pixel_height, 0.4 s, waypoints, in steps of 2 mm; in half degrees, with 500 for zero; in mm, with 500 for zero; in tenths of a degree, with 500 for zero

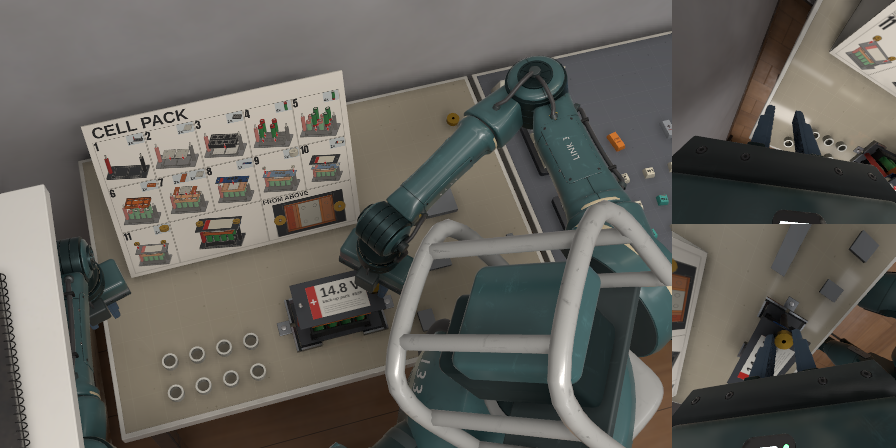R 82 1239 498, 0 100 0, 86 0 -51, 24. L -347 1227 438, 0 100 -1, 86 0 50, 26. Base. Camera 2144, 1 90 44, 100 -2 0

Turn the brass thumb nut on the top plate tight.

R373284452500500500515 L102315459 B500500500
